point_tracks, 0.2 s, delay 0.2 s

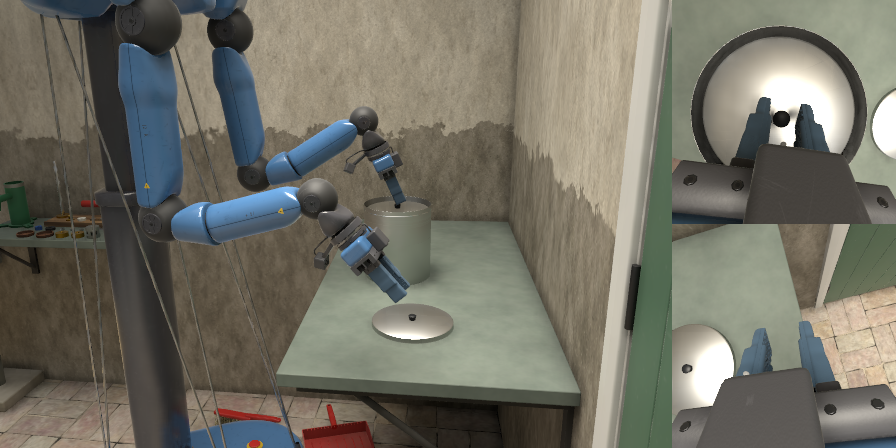R 115 120 1058, 67 74 4, -25 28 -93, 30. L 168 -72 1541, 43 87 25, 1 28 -96, 27. Base. Camera 584, -3 -96 -28
0: (354.2, 240.0, 1.053)
1: (399.8, 283.4, 1.081)
2: (395.9, 293.7, 1.035)
10: (379.3, 156.0, 1.511)
11: (398.8, 198.2, 1.519)
12: (396.9, 194.1, 1.563)
base: (0.000, 0.000, 0.000)

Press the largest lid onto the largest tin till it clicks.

0: (354.2, 240.1, 1.053)
1: (399.8, 283.5, 1.081)
2: (395.9, 293.8, 1.035)
10: (380.6, 144.2, 1.464)
11: (400.0, 188.4, 1.467)
12: (399.4, 184.2, 1.515)
